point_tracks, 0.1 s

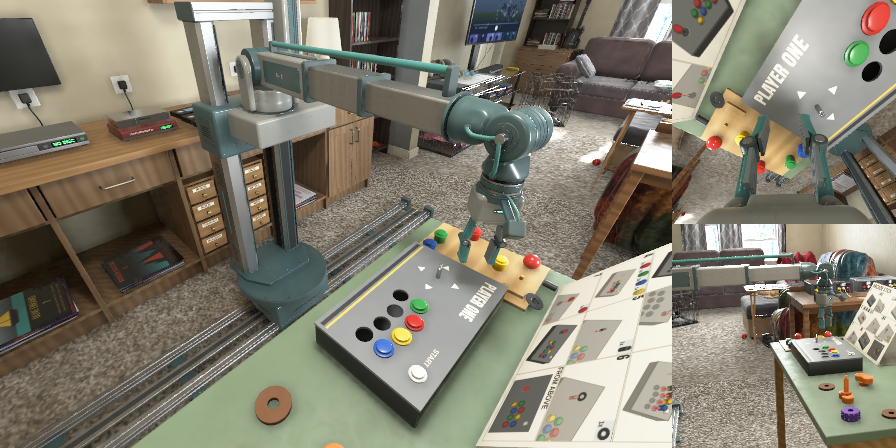R 262 56 600, -1 82 57, -100 -5 6, 38. Base. Camera 513, 1 -82 -57
0: (494.9, 196.8, 0.532)
1: (492.1, 253.9, 0.598)
2: (460.2, 252.0, 0.602)
base: (0.000, 0.000, 0.000)

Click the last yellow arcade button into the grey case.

0: (514.6, 184.3, 0.568)
1: (510.3, 239.2, 0.635)
2: (480.3, 238.0, 0.638)
